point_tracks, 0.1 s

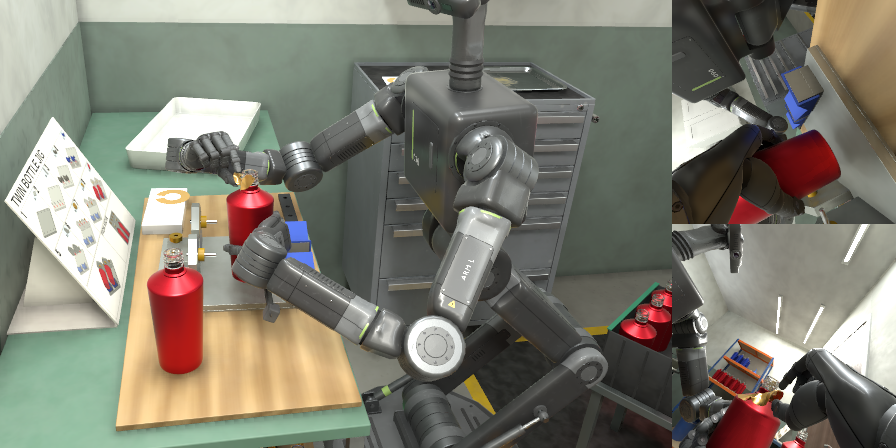R -189 -94 1263, 52 66 -54, 22 -72 -66, 7, tips 15 31 124, 16 62 125, 6 44 74, -10 40 66, -22 39 60. L -165 36 1295, -64 -5 77, -75 25 -61, 69, tips 13 -2 125, 22 -86 126, 5 -86 126, -12 -87 122, -28 -104 102. Base. Camera 762, 5 -89 -46
0: (207.6, 135.0, 1.329)
1: (233.1, 178.4, 1.272)
2: (234.9, 167.2, 1.254)
3: (0.015, 0.031, 0.124)
4: (0.016, 0.062, 0.125)
5: (0.006, 0.044, 0.074)
6: (-0.010, 0.040, 0.066)
7: (-0.022, 0.039, 0.060)
10: (285.2, 246.7, 1.203)
11: (229.2, 248.0, 1.268)
12: (267.9, 235.4, 1.323)
13: (0.013, -0.002, 0.125)
14: (0.022, -0.086, 0.126)
15: (0.005, -0.086, 0.126)
16: (-0.012, -0.087, 0.122)
17: (-0.028, -0.104, 0.102)
base: (0.000, 0.000, 0.000)

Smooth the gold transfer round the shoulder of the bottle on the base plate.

0: (208.4, 134.0, 1.329)
1: (234.0, 177.3, 1.272)
2: (235.8, 166.1, 1.254)
4: (0.015, 0.063, 0.125)
5: (0.006, 0.043, 0.074)
6: (-0.010, 0.041, 0.066)
7: (-0.021, 0.039, 0.060)
10: (285.4, 246.0, 1.203)
11: (232.7, 246.5, 1.272)
12: (264.9, 236.0, 1.317)
13: (0.014, -0.054, 0.117)
14: (0.020, -0.057, 0.122)
15: (0.005, -0.070, 0.123)
16: (-0.011, -0.079, 0.122)
17: (-0.028, -0.103, 0.103)
